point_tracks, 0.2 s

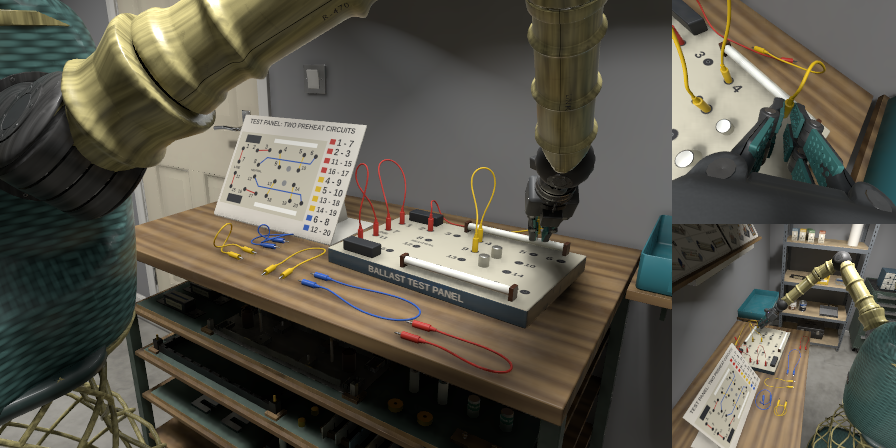R 402 5 1007, 18 45 87, 97 6 -23, 11. Base. Camera 441, -2 -95 -33
0: (550.2, 195.0, 0.902)
1: (530.3, 225.1, 1.011)
2: (547.1, 226.0, 1.004)
base: (0.000, 0.000, 0.000)

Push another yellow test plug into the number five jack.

0: (548.0, 203.1, 0.906)
1: (531.5, 232.4, 1.013)
2: (542.2, 233.0, 1.009)
